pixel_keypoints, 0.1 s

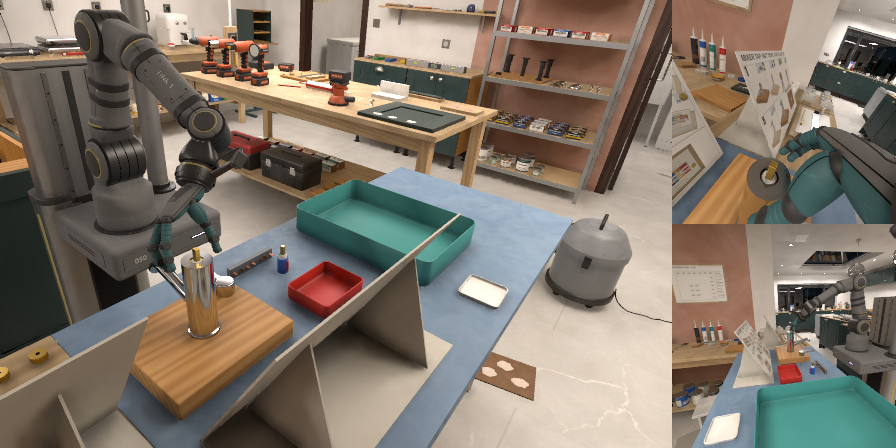R -227 50 670, 28 95 14, -69 30 -66, 70, tips 13 -2 105, 20 80 106, 6 81 105. Base. Camera 560, 6 -88 -47

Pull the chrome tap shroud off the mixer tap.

R336451505385544504334575505t500499500i500500500m500500500 B500500500
